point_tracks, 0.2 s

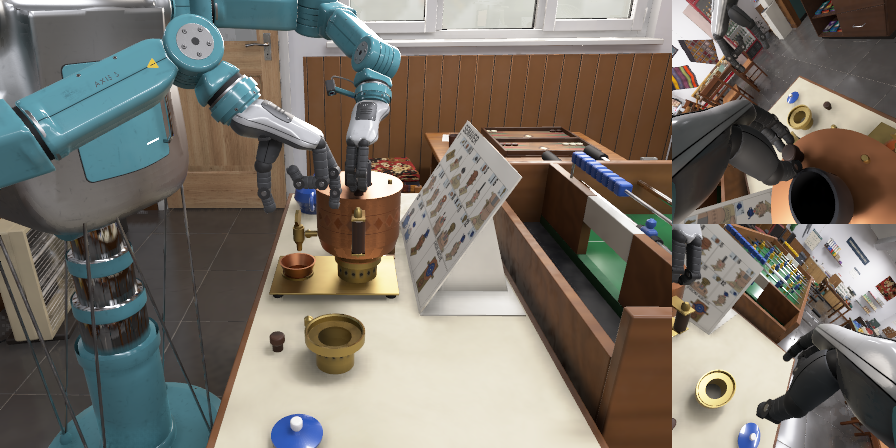R -45 -30 677, 9 91 39, 99 -5 -12, 47, tips 15 4 124, 15 89 125, 6 44 74. L 42 -77 923, 1 91 41, 16 -41 90, 24, tips 16 -27 124, 24 -67 125, 6 -66 125. Base. Camera 529, -1 -92 -40
0: (288.7, 107.6, 0.629)
1: (275.3, 201.3, 0.681)
2: (325.9, 198.5, 0.673)
3: (0.015, 0.004, 0.124)
4: (0.015, 0.089, 0.125)
5: (0.006, 0.044, 0.074)
10: (359.2, 112.3, 0.874)
11: (360.3, 175.8, 0.943)
12: (357.3, 183.9, 0.903)
13: (0.016, -0.027, 0.124)
14: (0.024, -0.067, 0.125)
15: (0.006, -0.066, 0.125)
base: (0.000, 0.000, 0.000)

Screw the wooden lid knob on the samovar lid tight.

0: (288.6, 107.6, 0.629)
1: (275.1, 201.4, 0.680)
2: (325.9, 198.5, 0.673)
3: (0.016, 0.004, 0.124)
4: (0.015, 0.090, 0.125)
10: (359.3, 111.4, 0.875)
11: (356.7, 175.1, 0.944)
12: (360.5, 183.3, 0.902)
13: (0.016, -0.026, 0.124)
